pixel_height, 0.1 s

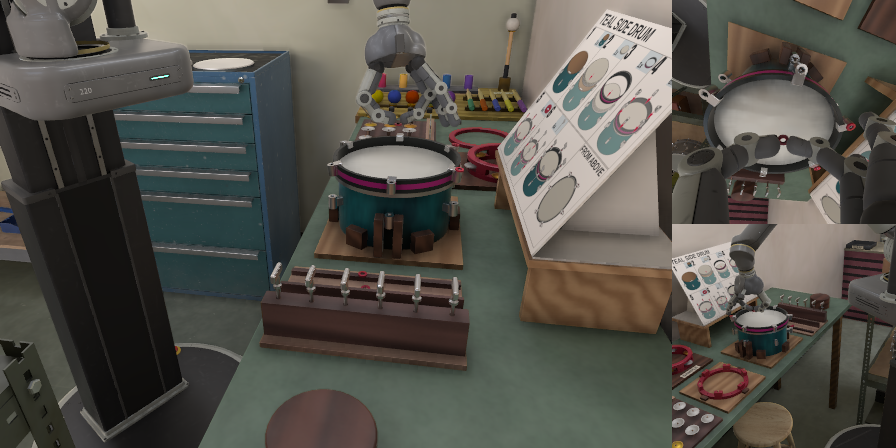R 116 277 933, 6 96 -28, 100 -4 6, 6, tips 0 -17 158, 30 100 173, 0 13 161, -30 101 173. Base. Camera 468, -1 47 88, 100 2 0

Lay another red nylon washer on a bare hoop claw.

R400118185498500500494t500504498i500501500m500495497r500500500 B500500500
